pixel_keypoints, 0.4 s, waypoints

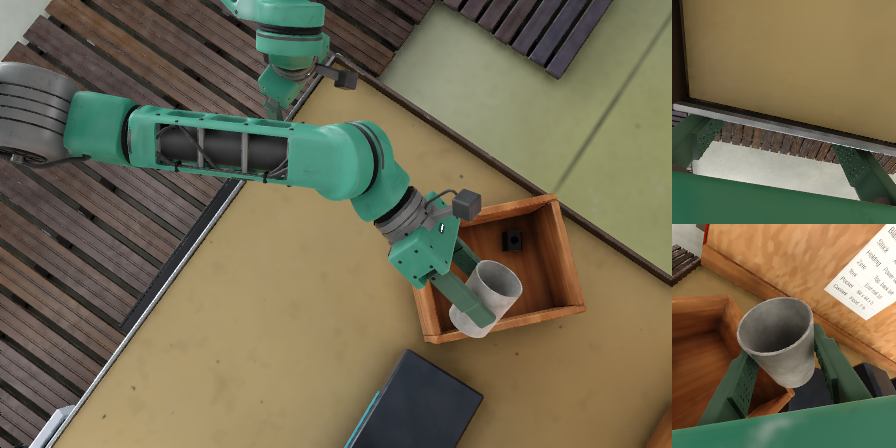R 182 95 850, 69 69 22, -26 52 -81, 54. L -61 -210 1134, -2 15 99, -57 81 -13, 104. Camera 2065, 1 -15 -99

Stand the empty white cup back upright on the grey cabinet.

R464522515543602500512661532 L458259500438347500483255500
